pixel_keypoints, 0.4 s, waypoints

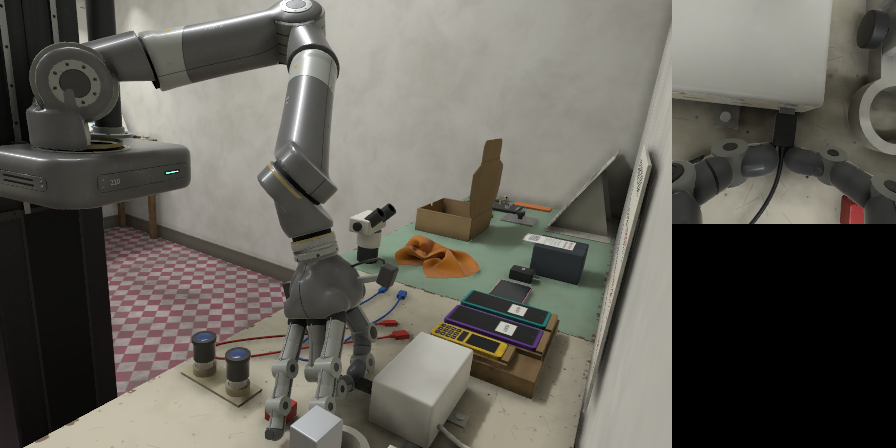R 21 214 581, 26 97 2, -50 15 -85, 3, tips 0 -16 156, 30 122 159, 0 10 157, -30 122 159. Camera 1146, 7 -96 -28

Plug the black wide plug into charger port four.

R495611494522737491515747497t500506497i500492506m500491496r500492506
